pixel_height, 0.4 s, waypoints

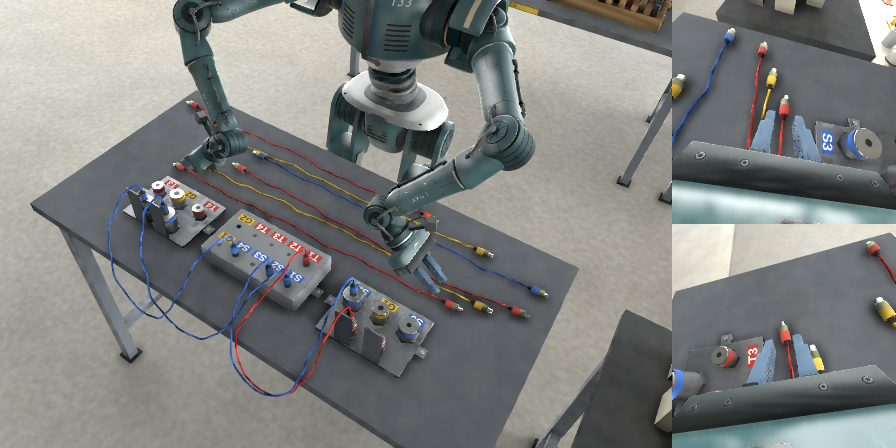R -358 1009 1126, -65 64 42, 55 0 84, 26. L 254 1014 739, 64 64 -43, -56 1 -83, 26. Base. Camera 1069, 2 74 67, 100 -3 0

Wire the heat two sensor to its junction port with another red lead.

R181160033 L447296031500498500500 B500500500
